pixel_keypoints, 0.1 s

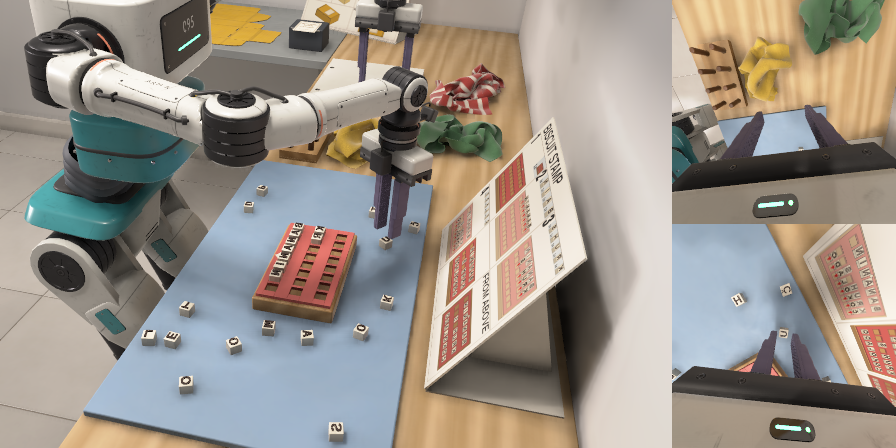R 94 4 1109, -5 84 54, 62 45 -64, 27. L 99 -301 1310, -5 83 55, 98 16 -15, 77. Base. Camera 664, 5 -84 -55

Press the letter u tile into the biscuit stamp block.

R557416502 L550205500567293500523285500 B500500500
